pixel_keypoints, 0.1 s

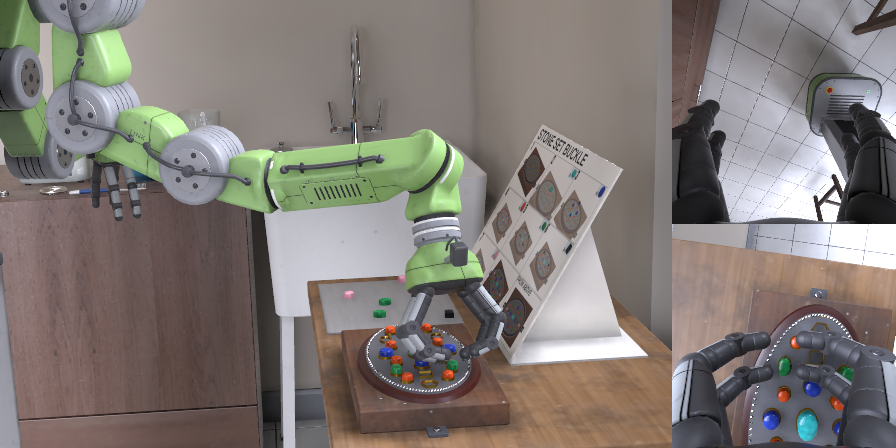R 149 171 1369, 14 97 -19, -97 9 -22, 22, tips 18 -19 131, 18 19 131, -18 19 131, -18 -19 130. L -440 -34 2213, 4 97 23, 48 18 -86, 126, tips 18 74 147, 18 -74 147, -18 -74 147, -18 74 147. Base. Camera 541, -4 -97 -23

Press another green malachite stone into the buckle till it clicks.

R604557499635696499603702499t500500500i500500500m500500500r500500500 L275384500
